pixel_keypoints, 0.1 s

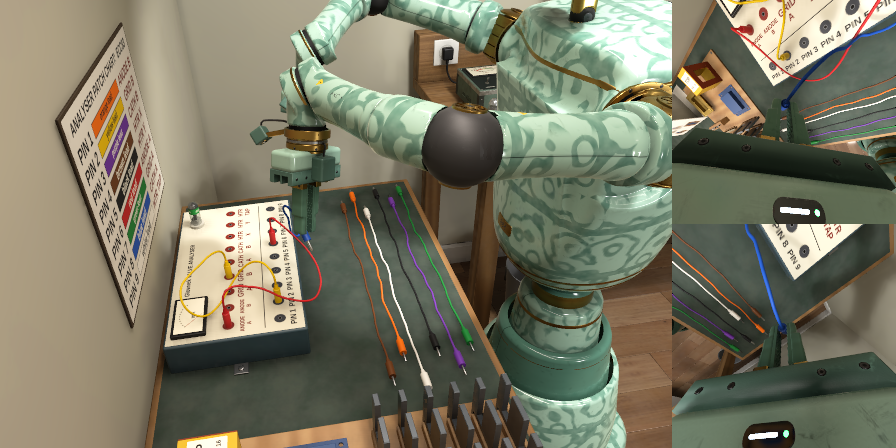R -54 -168 1156, -6 72 69, -96 -22 14, 10. L -49 1 884, -4 96 28, 63 -19 75, 10. Base. Camera 699, -6 -82 -56

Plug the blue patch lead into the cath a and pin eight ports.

R464278487464367473455363473 L451363497445470507438474514 B500500500
